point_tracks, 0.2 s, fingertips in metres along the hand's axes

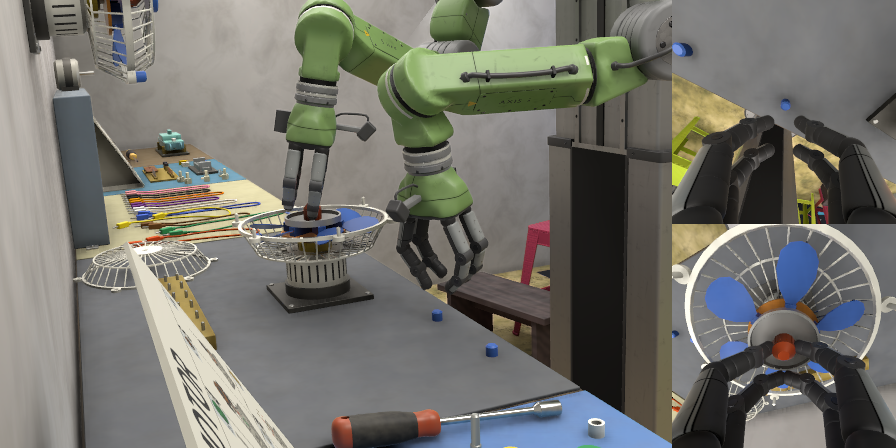R -50 -26 1131, -14 96 23, -4 22 -97, 18, tips 18 -17 145, 18 17 145, -18 5 140, -18 -5 141. L 144 68 1021, 18 92 34, -75 -9 66, 21, tips 19 18 147, 18 -19 146, -18 -19 147, -18 19 146. Base. Camera 355, -7 -97 -22
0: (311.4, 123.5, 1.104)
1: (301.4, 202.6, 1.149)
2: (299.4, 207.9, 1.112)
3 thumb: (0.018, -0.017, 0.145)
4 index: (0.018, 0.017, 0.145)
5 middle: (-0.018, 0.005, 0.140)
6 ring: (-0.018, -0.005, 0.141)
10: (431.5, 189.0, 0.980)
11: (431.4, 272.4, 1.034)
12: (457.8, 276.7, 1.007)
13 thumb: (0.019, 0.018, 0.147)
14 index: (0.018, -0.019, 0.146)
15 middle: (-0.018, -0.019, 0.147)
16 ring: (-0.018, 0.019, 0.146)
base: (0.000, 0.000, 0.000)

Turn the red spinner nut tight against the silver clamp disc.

0: (311.2, 122.6, 1.102)
1: (301.8, 202.4, 1.143)
2: (298.2, 205.6, 1.121)
3 thumb: (0.019, 0.015, 0.127)
4 index: (0.018, -0.028, 0.116)
5 middle: (-0.018, -0.026, 0.119)
6 ring: (-0.018, 0.026, 0.120)
10: (431.7, 188.8, 0.980)
11: (431.6, 272.1, 1.035)
12: (458.0, 276.4, 1.008)
13 thumb: (0.019, 0.018, 0.146)
